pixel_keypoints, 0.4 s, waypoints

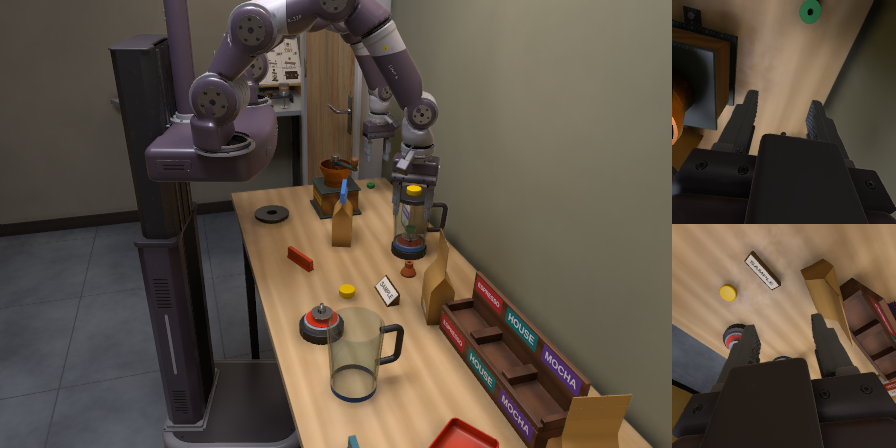R 168 -31 1149, -2 89 46, 97 13 -22, 58. L 138 -223 1740, -2 89 45, 94 -14 31, 54. Base. Camera 746, 1 -89 -46

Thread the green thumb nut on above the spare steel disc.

R579401500 L536379570543424572526429566 B500500500
